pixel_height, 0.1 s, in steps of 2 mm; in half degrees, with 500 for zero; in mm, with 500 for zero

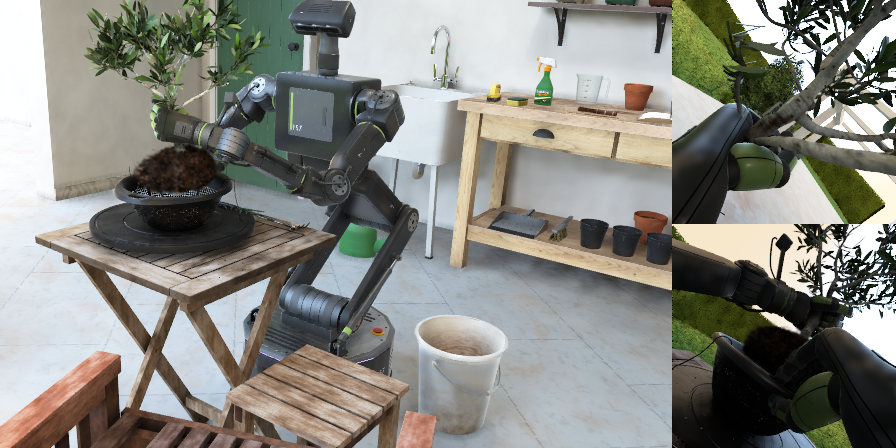R -302 420 1692, -18 57 -80, -12 -82 -56, 9, tips 15 34 123, 21 52 125, 4 63 125, -13 60 121, -27 54 109. L -420 250 1619, -62 -17 76, 75 16 64, 0, tips 34 -66 101, 21 -42 64, 5 -40 63, -10 -38 59, -22 -38 55. Camera 1268, 2 31 95, 100 -6 0

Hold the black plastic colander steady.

R211171424500500500491t501507498i500495498m500496499r500498499l500500500 L156117497498500497500t500498499i500500500m500500500r500500500l501500497
